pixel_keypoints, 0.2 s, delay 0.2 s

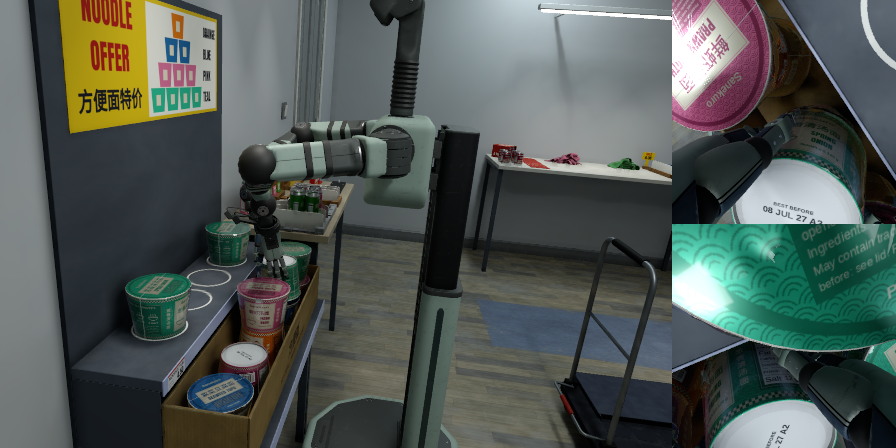R -203 93 1460, 30 70 -65, 18 63 76, 31, tips 57 75 73, 28 112 90, 4 124 91, -18 112 91. L -190 96 1436, -4 32 95, -25 -92 30, 29, tips 55 -76 72, 27 -111 90, 5 -124 92, -18 -112 91. Base. Camera 773, 7 -95 -29

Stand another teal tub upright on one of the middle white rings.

R424501497429536499434549494t501499500i499495504m501497503r501496503 L432527500433534500437553502t496497498i499505504m500498497r501505504 B500500500
